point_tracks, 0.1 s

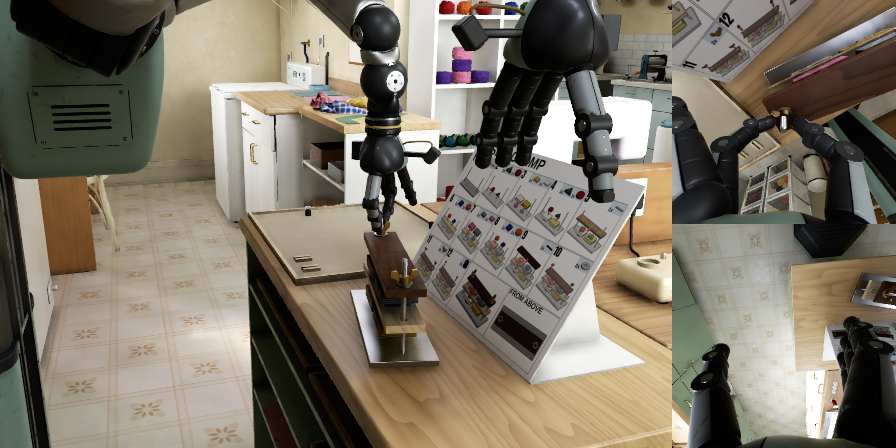R 192 -53 598, 0 96 28, -30 -27 91, 126, tips 0 -75 145, 23 74 147, 0 74 147, -23 74 147. L 77 -8 1123, 0 96 28, -42 26 -87, 19, tips 0 20 143, 23 -103 129, 0 -17 144, -23 -102 129. Base. Camera 461, 0 -96 -28
0: (558.9, 26.8, 0.564)
1: (599.4, 181.4, 0.531)
2: (503.0, 150.6, 0.665)
3: (0.000, -0.075, 0.145)
4: (0.023, 0.074, 0.147)
5: (0.000, 0.074, 0.147)
6: (-0.023, 0.074, 0.147)
10: (381.5, 148.6, 1.089)
11: (375.9, 221.0, 1.106)
12: (384.1, 215.4, 1.140)
13: (0.000, 0.020, 0.143)
14: (0.023, -0.103, 0.129)
15: (0.000, -0.017, 0.144)
16: (-0.023, -0.102, 0.129)
base: (0.000, 0.000, 0.000)

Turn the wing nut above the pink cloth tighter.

0: (558.8, 26.8, 0.564)
1: (599.4, 181.4, 0.531)
2: (503.0, 150.7, 0.665)
10: (380.9, 130.7, 1.084)
11: (375.5, 204.1, 1.099)
12: (384.3, 198.1, 1.137)
13: (0.000, 0.023, 0.144)
15: (0.000, -0.019, 0.145)
16: (-0.023, -0.103, 0.129)
